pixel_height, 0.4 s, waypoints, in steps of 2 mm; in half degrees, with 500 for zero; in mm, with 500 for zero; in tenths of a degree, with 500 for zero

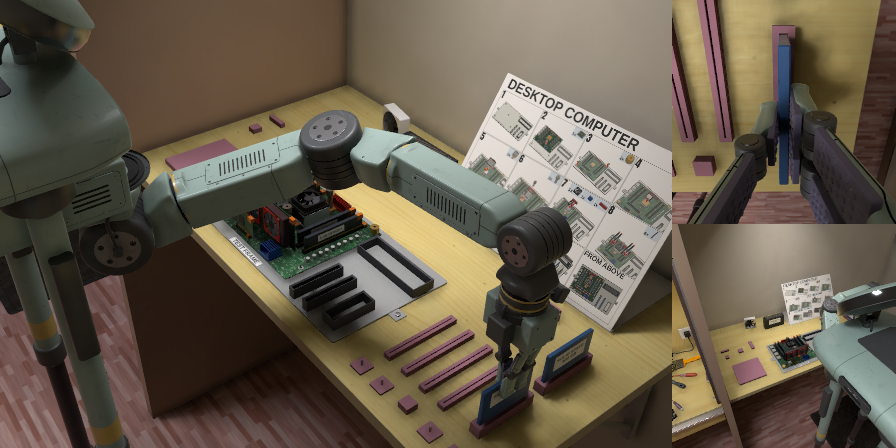R 246 829 750, 1 100 -1, 59 -1 -81, 6. Base. Camera 1761, 0 60 80, 100 0 0

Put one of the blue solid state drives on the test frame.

R431310482500500500494 B500500500
